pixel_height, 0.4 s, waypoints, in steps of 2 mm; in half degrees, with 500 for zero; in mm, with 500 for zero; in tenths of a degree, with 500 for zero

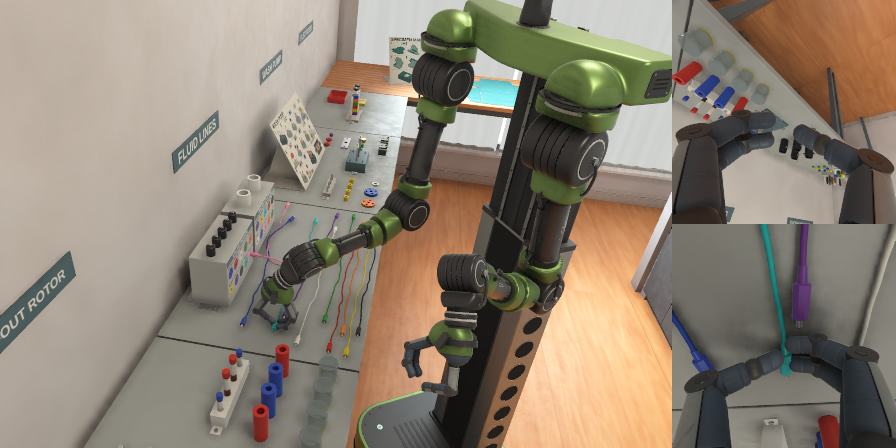R -100 1044 1116, -4 99 -12, 98 2 -17, 2, tips 0 -9 125, 12 9 130, -12 11 130. L 213 807 723, -46 88 -12, 51 15 -84, 17, tips 0 18 129, 12 -16 130, -12 -16 130. Base. Camera 1895, 4 53 85, 100 -7 0

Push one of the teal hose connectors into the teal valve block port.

R273312440500517500498t500518485i500483488m500481488 L417382544500500500501t500500500i500500500m500500500 B500500500
